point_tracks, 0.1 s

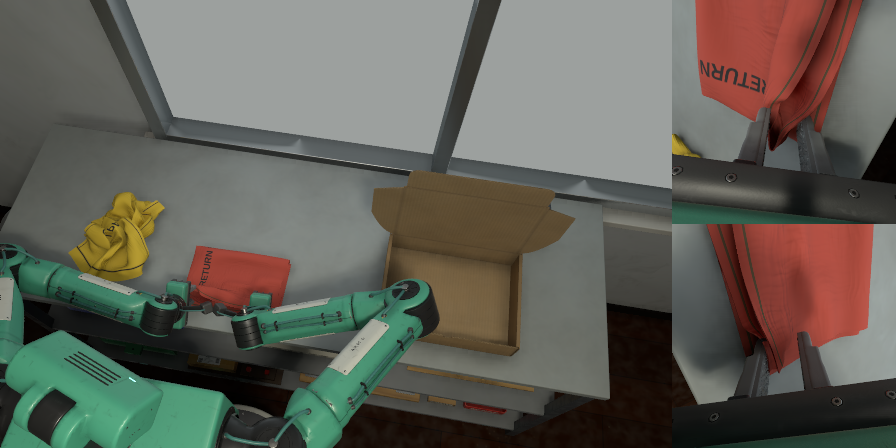R -180 212 1495, 7 -12 99, 12 -98 -13, 26. L -381 184 1507, 9 -12 99, -12 98 13, 26. Base. Camera 1457, 0 -45 -89
0: (256.4, 317.6, 1.376)
1: (264.8, 313.1, 1.498)
2: (266.6, 296.0, 1.492)
10: (172.6, 305.4, 1.388)
11: (188.7, 302.0, 1.510)
12: (190.3, 284.9, 1.504)
base: (0.000, 0.000, 0.000)

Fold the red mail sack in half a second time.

0: (256.3, 317.3, 1.370)
1: (265.0, 313.2, 1.492)
2: (266.9, 296.0, 1.486)
10: (171.2, 305.2, 1.383)
11: (187.2, 302.1, 1.504)
12: (188.8, 284.9, 1.499)
